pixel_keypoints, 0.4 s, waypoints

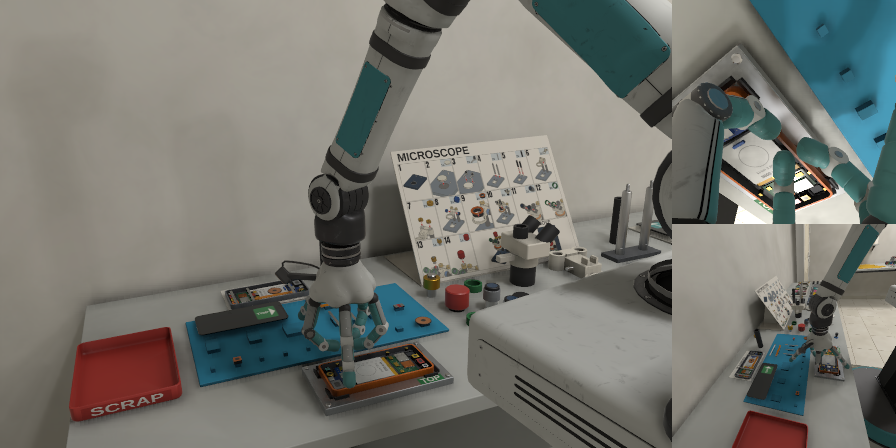R 16 197 902, 5 95 30, 94 -14 31, 20, tips 0 -18 133, 112 -36 129, 11 15 133, -11 15 133, -112 -37 129. Base. Camera 501, -4 -95 -31

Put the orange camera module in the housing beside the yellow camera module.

R407587505400692509427683511t500500500i500501501m500500500r500500500l500500500 B500500500
